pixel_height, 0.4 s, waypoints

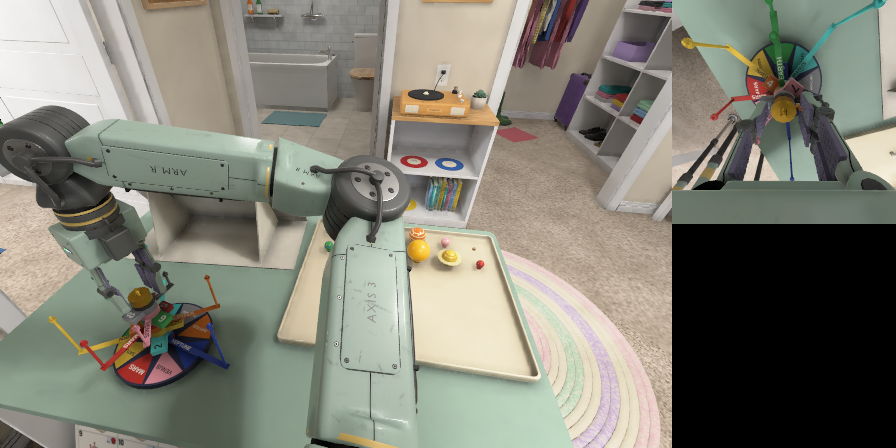R -317 384 326, 0 100 0, 49 0 87, 40. Base. Camera 532, 0 61 79, 100 0 0

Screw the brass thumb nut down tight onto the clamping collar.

R136290147500403500500 B500500500
